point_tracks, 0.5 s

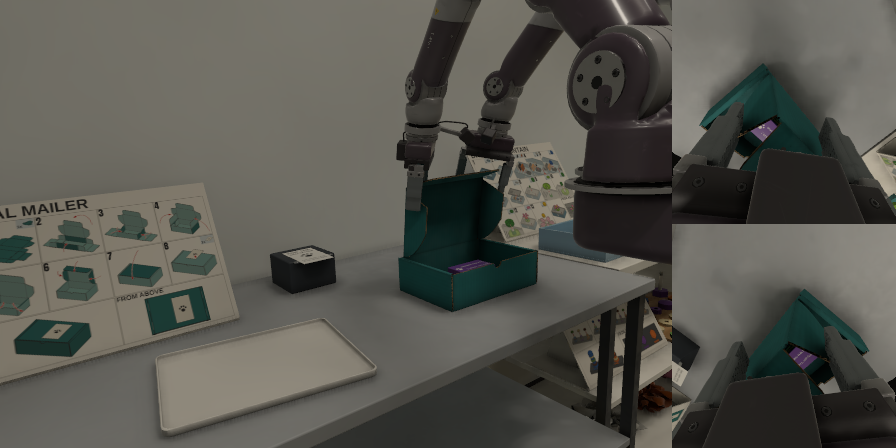R 328 -84 1047, -11 92 38, 97 18 -17, 85. L 169 -59 958, 0 90 43, 29 -41 86, 85. Base. Camera 1153, -7 -98 -20
0: (490.5, 134.4, 1.002)
1: (454.9, 182.4, 1.056)
2: (501.5, 190.2, 1.038)
10: (420.3, 139.0, 0.907)
11: (419.0, 186.7, 1.004)
12: (412.0, 204.5, 0.913)
base: (0.000, 0.000, 0.000)

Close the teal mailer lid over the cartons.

0: (502.1, 152.6, 0.976)
1: (466.1, 201.9, 1.027)
2: (514.5, 209.4, 1.008)
10: (435.3, 158.9, 0.886)
11: (434.0, 206.7, 0.979)
12: (428.5, 226.0, 0.888)
